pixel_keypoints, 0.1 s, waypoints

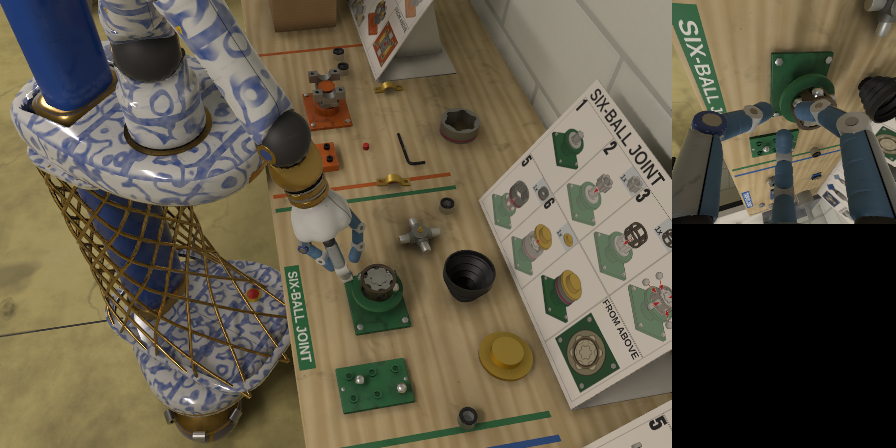R 11 62 953, 32 69 65, 90 -1 -44, 25, tips 0 -21 146, 18 10 147, -18 10 146. Base. Camera 867, 0 -64 -77

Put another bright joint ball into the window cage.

R513538431499614441532617455t500500500i500500500m500500500 B501500500
